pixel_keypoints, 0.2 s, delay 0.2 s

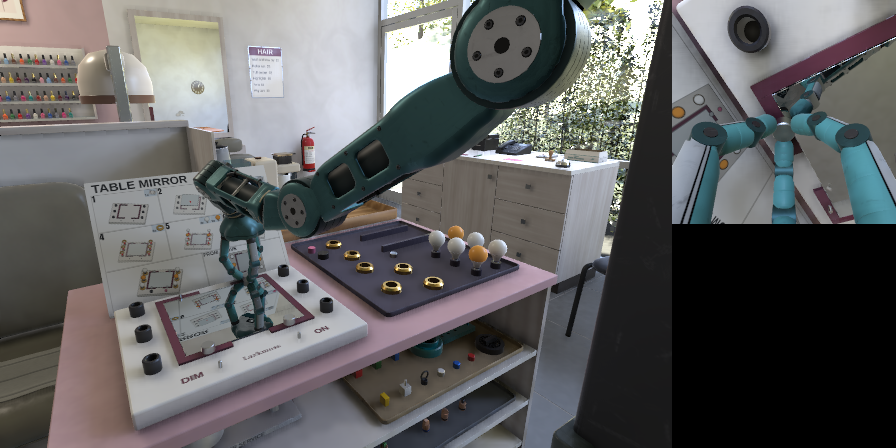R -207 114 890, 2 95 30, -39 29 -88, 17, tips 0 -17 152, 14 8 153, -15 8 152. Base. Camera 427, -2 -95 -30

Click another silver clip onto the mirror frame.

R406496499416564502405575496t500499500i501501500m499501500 B500500500
